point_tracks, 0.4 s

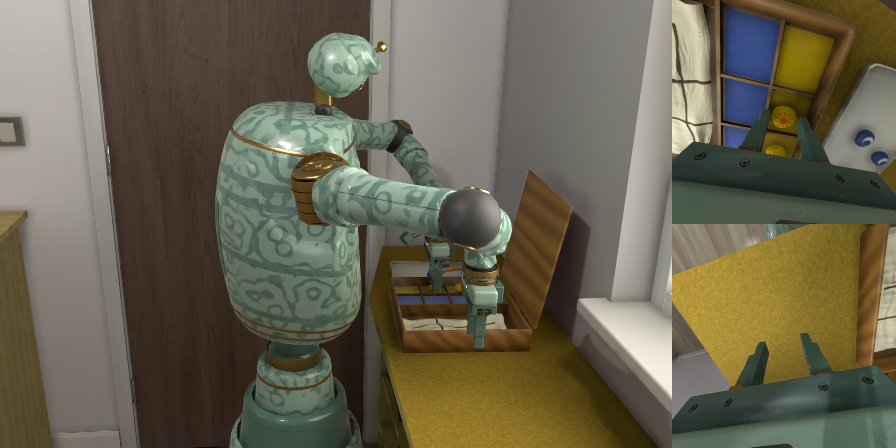R 277 221 1402, 0 94 34, -2 -34 94, 46. L 258 152 1839, 0 94 33, -3 -33 94, 39. Base. Camera 808, 0 -94 -33
0: (478.6, 279.1, 1.361)
1: (477.7, 342.3, 1.371)
2: (470.8, 326.2, 1.433)
10: (435.9, 238.3, 1.799)
11: (432.0, 276.6, 1.866)
12: (435.7, 285.9, 1.811)
base: (0.000, 0.000, 0.000)

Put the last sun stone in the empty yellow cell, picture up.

0: (478.5, 279.0, 1.361)
1: (477.6, 342.2, 1.371)
2: (470.7, 326.1, 1.432)
10: (440.7, 224.9, 1.800)
11: (435.5, 263.8, 1.868)
12: (441.8, 272.6, 1.813)
